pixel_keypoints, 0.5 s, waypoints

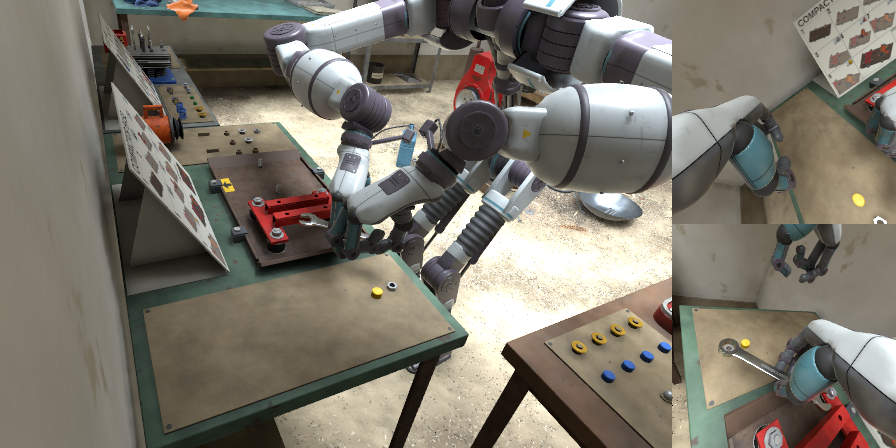R 23 9 907, -8 82 56, -35 51 -79, 14, tips 22 40 153, 34 75 154, 9 75 154. L 48 53 696, -13 81 57, 92 -12 37, 16, tips 24 -33 133, 26 -84 135, 9 -54 93. Base. Camera 608, 12 -81 -57

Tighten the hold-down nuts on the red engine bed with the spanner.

R502432502497503497496510509t503523492i498491498m500492497 L542453500537544499519549501t500500500i500500500m500500499 B500500500
